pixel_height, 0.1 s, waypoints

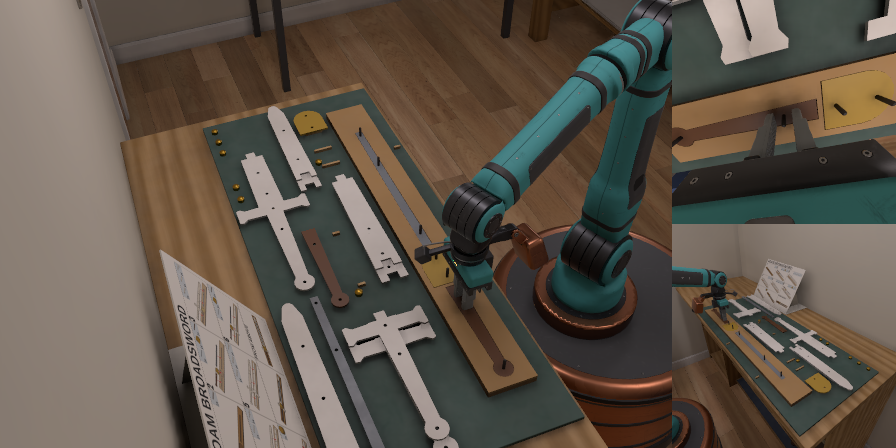R 183 1125 927, -1 100 0, -33 0 94, 23. Base. Camera 1167, -4 70 71, 100 5 0

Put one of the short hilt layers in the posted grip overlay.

R463289065501500500500 B500500500
